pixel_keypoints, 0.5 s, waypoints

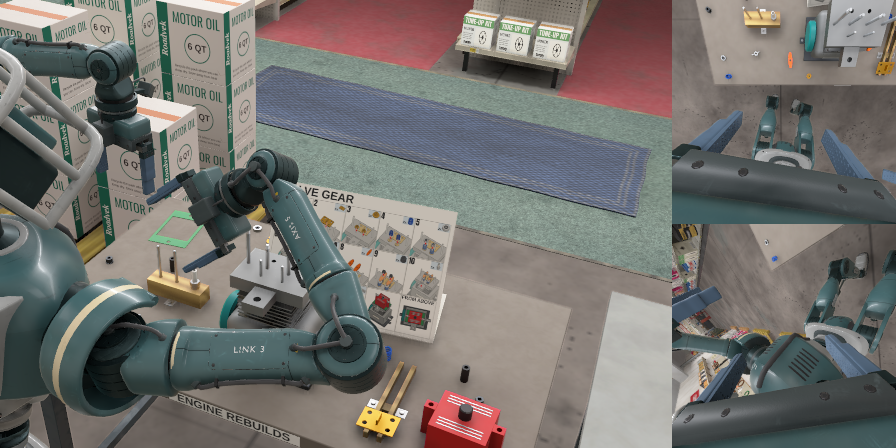R -256 13 1228, -78 42 46, 48 88 0, 110. L -373 -85 1375, -5 84 54, 81 35 -47, 110. Base. Camera 1165, 5 -84 -54

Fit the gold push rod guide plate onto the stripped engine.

R396468511340530519413579519 L282334500
